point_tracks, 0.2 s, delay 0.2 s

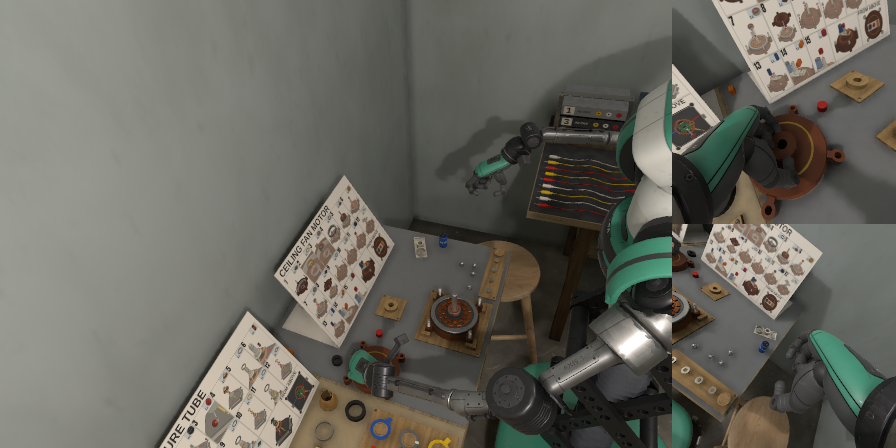R 449 -82 1502, 10 82 57, -96 -6 26, 24, tips 16 20 107, 16 74 108, 6 44 74, -10 40 66, -22 39 60. L 105 383 1343, 37 42 83, 77 36 -52, 24, tips 18 -20 106, 17 -73 107, 6 -44 66, -10 -40 59, -21 -40 53. Base. Camera 1235, -13 -71 -70
0: (487.9, 160.0, 1.434)
1: (492.5, 196.0, 1.497)
2: (477.2, 195.3, 1.508)
3: (0.016, 0.020, 0.107)
4: (0.016, 0.074, 0.108)
5: (0.006, 0.044, 0.074)
6: (-0.010, 0.040, 0.066)
7: (-0.022, 0.039, 0.060)
10: (359.5, 357.0, 1.243)
11: (380.8, 370.3, 1.331)
12: (367.4, 361.9, 1.354)
13: (0.018, -0.020, 0.106)
14: (0.017, -0.073, 0.107)
15: (0.006, -0.044, 0.066)
16: (-0.010, -0.040, 0.059)
17: (-0.021, -0.040, 0.053)
base: (0.000, 0.000, 0.000)

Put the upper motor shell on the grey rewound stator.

0: (487.6, 160.1, 1.434)
1: (492.3, 196.1, 1.497)
2: (476.9, 195.3, 1.508)
7: (-0.021, 0.039, 0.059)
10: (364.9, 346.8, 1.225)
11: (383.7, 359.6, 1.317)
12: (374.9, 354.2, 1.332)
13: (0.018, -0.031, 0.104)
14: (0.019, -0.063, 0.103)
15: (0.007, -0.044, 0.064)
16: (-0.010, -0.041, 0.057)
17: (-0.021, -0.041, 0.052)
